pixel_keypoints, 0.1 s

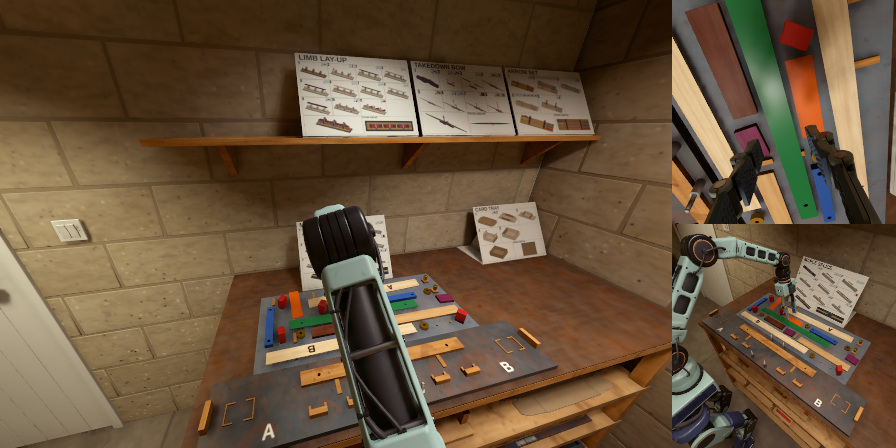R 54 253 796, 24 87 43, -23 -38 90, 53. Base. Camera 646, 0 -92 -39

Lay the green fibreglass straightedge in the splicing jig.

R508573506518622506512602505 B500500500
